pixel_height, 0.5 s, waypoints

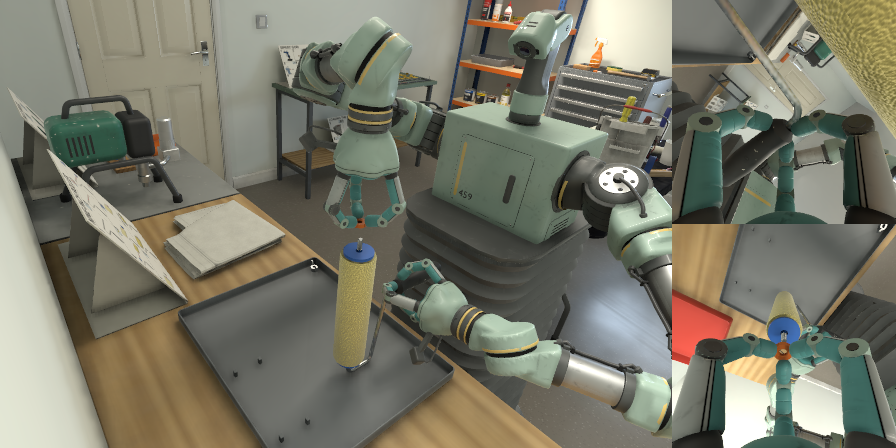R 54 316 552, 0 100 -1, 79 0 62, 16, tips 0 -17 132, 14 7 132, -13 7 132. L 138 483 625, -63 12 77, -77 -25 -59, 23, tips 0 17 128, 21 -10 131, -16 -6 130. Base. Camera 654, 3 50 87, 100 -6 0

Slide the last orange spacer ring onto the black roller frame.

R359237311501500504485t500507495i492494494m509493493 L393281170500500500485t501498499i476506485m519502487 B500500500
